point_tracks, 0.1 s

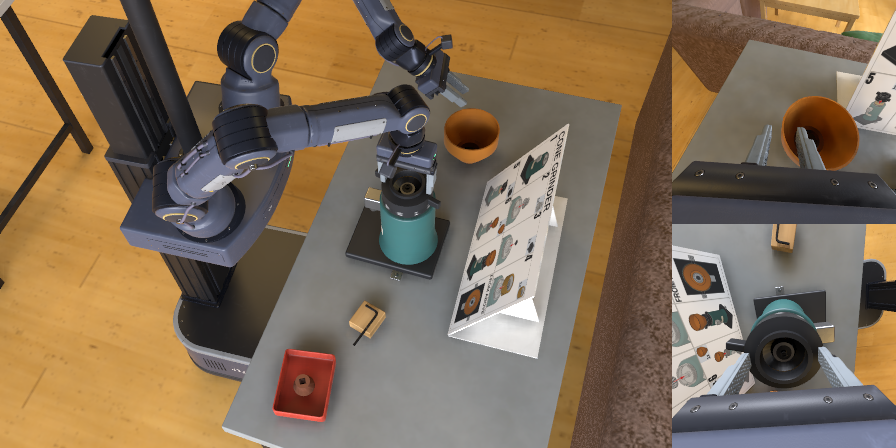R 147 -88 1534, 9 54 84, -93 -27 27, 88. L 303 -310 1786, 76 46 46, -19 83 -52, 32. Base. Camera 1503, -9 -54 -84
0: (405.7, 143.7, 1.434)
1: (431.2, 186.8, 1.520)
2: (381.3, 173.6, 1.549)
10: (425.8, 66.4, 1.731)
11: (459.7, 102.3, 1.773)
12: (462.0, 86.3, 1.799)
base: (0.000, 0.000, 0.000)

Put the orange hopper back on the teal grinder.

0: (405.7, 143.4, 1.434)
1: (431.9, 176.1, 1.534)
2: (380.0, 184.0, 1.534)
